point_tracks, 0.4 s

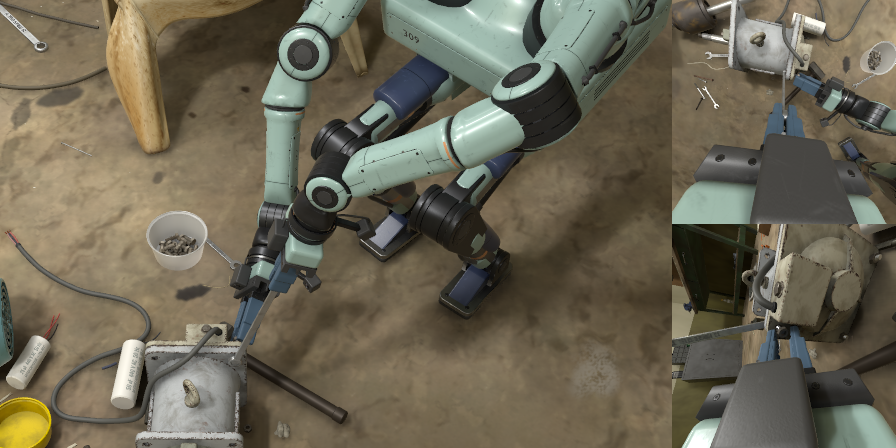R -154 188 1861, -25 88 -40, -44 26 86, 19. L -83 84 1676, -35 63 69, -3 -74 67, 7. Camera 1671, 5 -66 -75
0: (262.3, 271.1, 1.909)
1: (246.7, 333.9, 1.844)
2: (238.0, 338.1, 1.878)
10: (306.2, 228.8, 1.594)
11: (279.3, 272.2, 1.685)
12: (279.2, 286.4, 1.667)

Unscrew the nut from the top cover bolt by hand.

0: (257.2, 268.5, 1.901)
1: (244.4, 333.2, 1.840)
2: (240.6, 338.4, 1.877)
10: (370.4, 252.8, 1.637)
11: (319.6, 287.2, 1.713)
12: (319.8, 297.7, 1.700)
